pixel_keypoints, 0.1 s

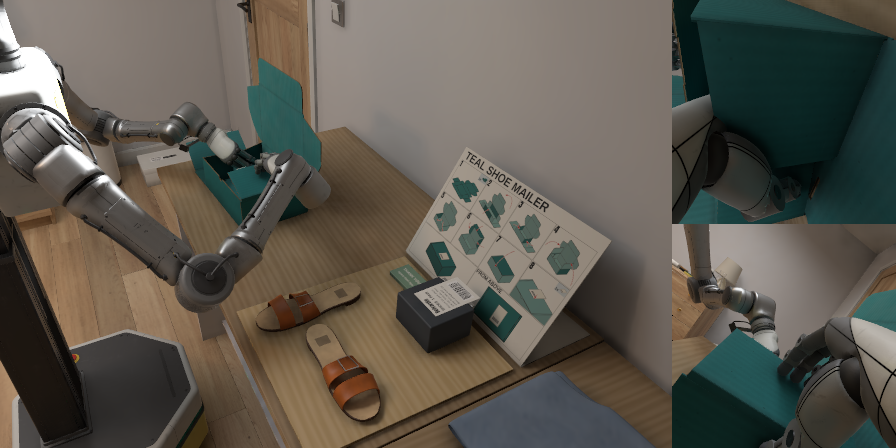R -183 -107 1446, -32 33 89, -41 -89 18, 69, tips 12 9 134, 25 93 135, 6 95 135, -11 93 131. L -273 -178 1694, 62 36 70, -50 -50 71, 0, tips 17 -42 133, 25 -56 136, 8 -54 135, -12 -52 131. Base. Camera 857, 0 -82 -57

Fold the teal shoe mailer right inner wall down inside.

R439406507436458503425425505t500507500i500495500m500497500r500495500 L383395504412416503415420503t504466483i495522489m498509495r500505498 B500500500
